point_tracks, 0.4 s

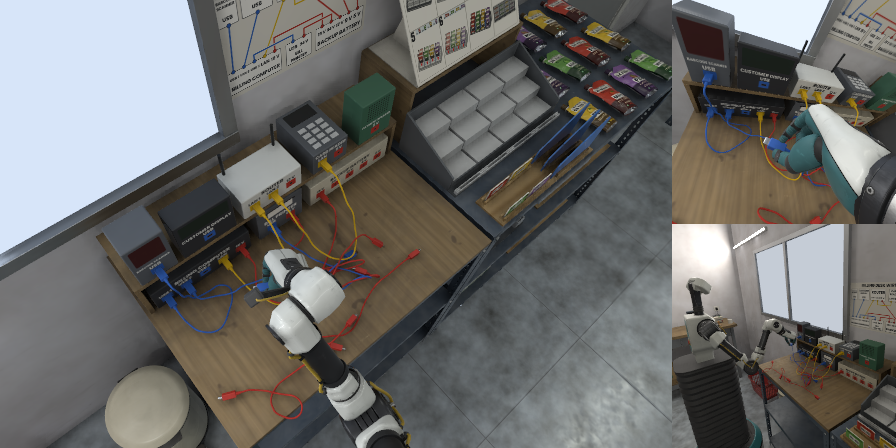R -139 124 1012, -34 50 79, -27 -86 43, 3, tips 17 34 124, 16 60 125, 7 45 63, -10 43 56, -22 42 51. Base. Camera 1967, 5 -50 -86
0: (282.4, 257.6, 0.916)
1: (268.3, 289.0, 1.007)
2: (265.9, 278.6, 1.017)
3: (0.017, 0.034, 0.124)
4: (0.016, 0.060, 0.125)
5: (0.007, 0.045, 0.063)
6: (-0.010, 0.043, 0.056)
7: (-0.022, 0.042, 0.051)
base: (0.000, 0.000, 0.000)

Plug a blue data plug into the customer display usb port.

0: (272.3, 255.3, 0.929)
1: (253.7, 283.6, 1.018)
2: (254.7, 274.8, 1.028)
3: (0.018, 0.049, 0.119)
4: (0.018, 0.044, 0.119)
5: (0.007, 0.045, 0.062)
6: (-0.010, 0.043, 0.055)
7: (-0.021, 0.041, 0.051)
base: (0.000, 0.000, -0.001)
